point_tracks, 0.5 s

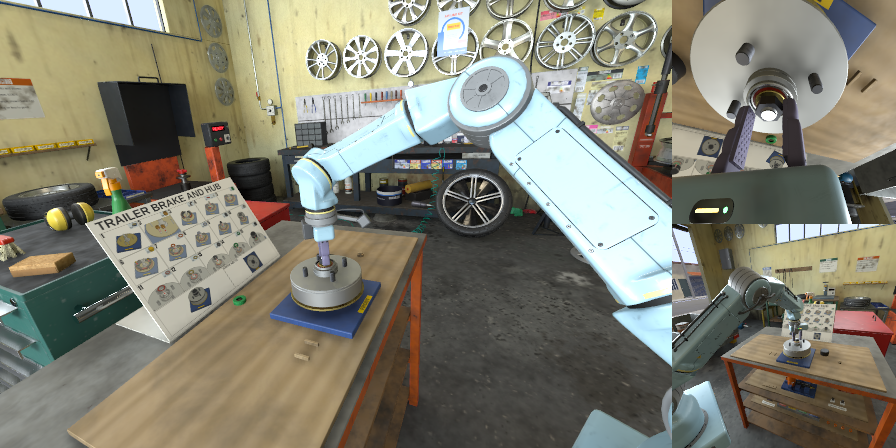R -24 78 684, 8 93 35, 21 33 -92, 31. Base. Camera 451, -8 -93 -36
0: (319.3, 206.7, 0.641)
1: (322.5, 252.7, 0.707)
2: (326.6, 262.7, 0.660)
base: (0.000, 0.000, 0.000)

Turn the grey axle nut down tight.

0: (324.7, 205.4, 0.650)
1: (319.0, 254.6, 0.701)
2: (340.1, 256.6, 0.684)
